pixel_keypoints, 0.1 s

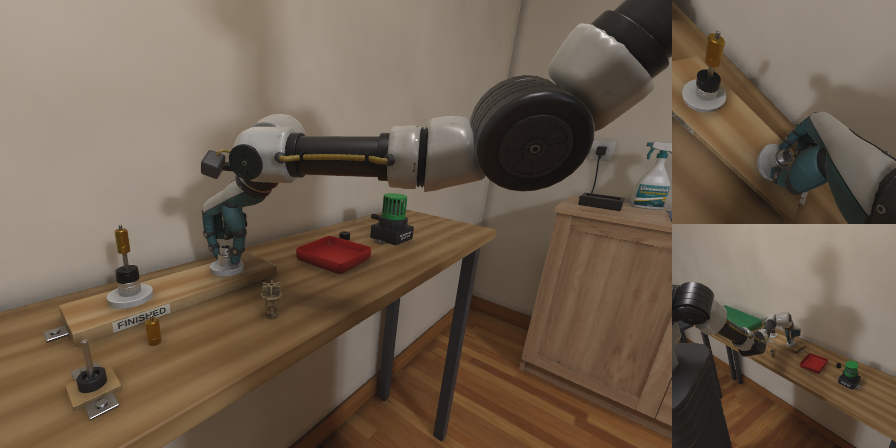R -191 52 566, -5 96 28, -86 -18 48, 14, tips 14 27 124, 15 68 126, 7 44 70, -10 42 62, -21 41 56. Base. Camera 1068, 4 -96 -28

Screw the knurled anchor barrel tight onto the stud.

R386442500398547498382539502t491500500i508500500m500500499r500500500l500500500 B500500500
